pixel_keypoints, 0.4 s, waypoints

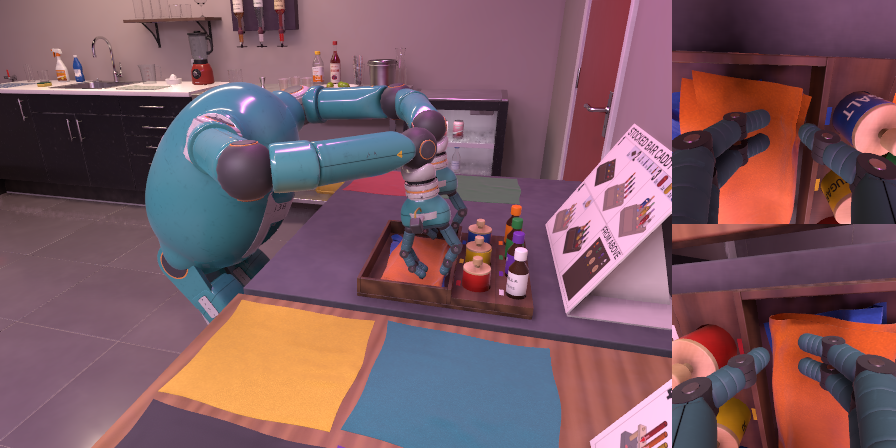R 185 84 917, 19 93 33, -93 6 37, 24, tips 0 -21 146, 12 20 147, -12 20 146. L 241 14 1083, 19 93 32, 93 -7 -36, 24, tips 0 21 146, 12 -20 146, -12 -20 146. Base. Camera 485, -2 -92 -38

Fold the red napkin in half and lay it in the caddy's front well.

R578432482600522481574524484t500500500i500499500m500500500 L591394485609471484587474486t500500500i500500500m500500500 B500500500
